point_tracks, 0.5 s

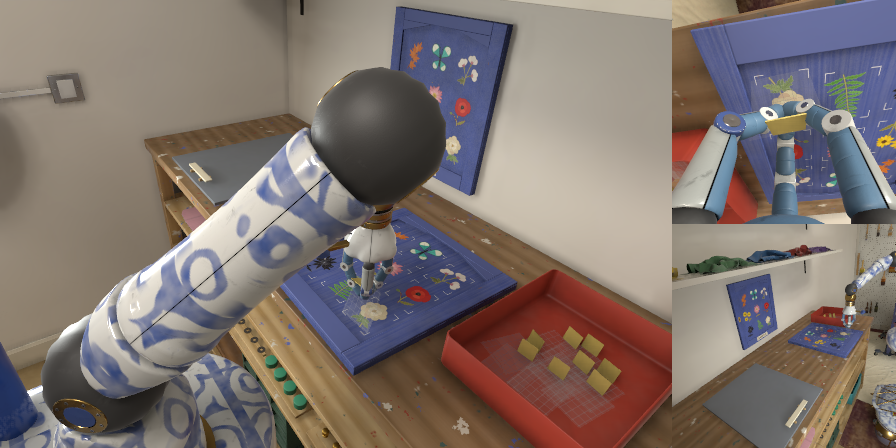R 52 118 774, -4 84 55, 8 -54 84, 0, tips 0 -6 145, 8 2 145, -5 5 146. Base. Camera 593, 3 -85 -53
0: (370.0, 233.7, 0.709)
1: (364.2, 293.1, 0.766)
2: (364.5, 285.6, 0.782)
3: (0.000, -0.006, 0.145)
4: (0.008, 0.002, 0.145)
5: (-0.005, 0.005, 0.146)
base: (0.000, 0.000, 0.000)

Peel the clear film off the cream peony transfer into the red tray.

0: (398.5, 207.4, 0.646)
1: (390.8, 277.5, 0.697)
2: (388.5, 263.6, 0.726)
3: (0.000, 0.011, 0.135)
4: (-0.015, -0.008, 0.129)
5: (0.019, -0.012, 0.126)
